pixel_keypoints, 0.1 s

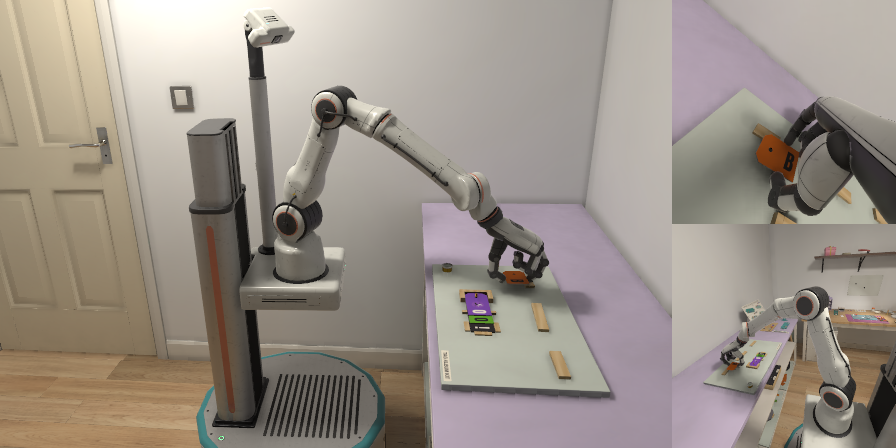R 475 148 1529, 5 93 37, 100 -2 -8, 32, tips 22 30 162, 22 103 164, 9 64 89, -14 61 79, -31 59 73. Base. Camera 770, -3 -93 -37

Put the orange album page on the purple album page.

R669526482659589483673589484t501503500i500497499m500500500r499500500l501500500 B500500500
